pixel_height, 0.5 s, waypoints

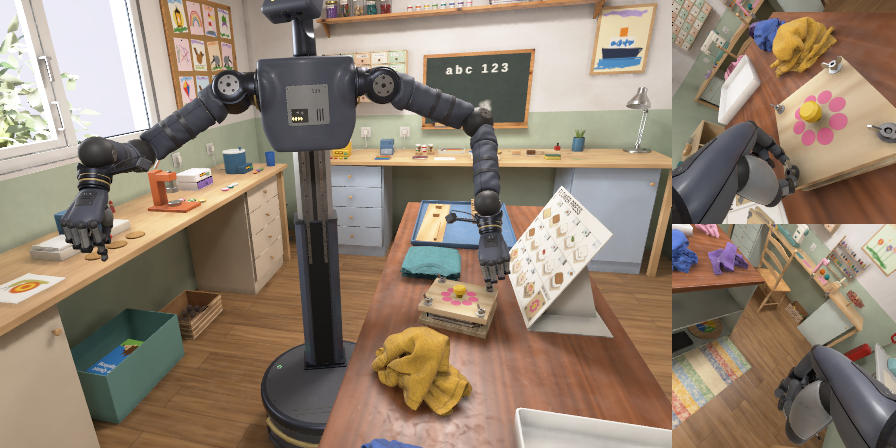R -501 335 805, -1 100 0, 6 0 -100, 0, tips 21 44 80, 17 48 125, 6 43 74, -10 40 66, -22 39 60. L 389 554 1013, 15 99 -4, 29 -1 96, 7, tips 14 -31 124, 15 -62 125, 6 -44 74, -10 -40 66, -22 -39 60. Base. Camera 629, -2 34 94, 100 5 0

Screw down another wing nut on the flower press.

R102254294t500500500i500500500m500500500r500499501l500500500 L489283076499532498499t499499500i499501500m500500499r499500500l500500499 B500500500
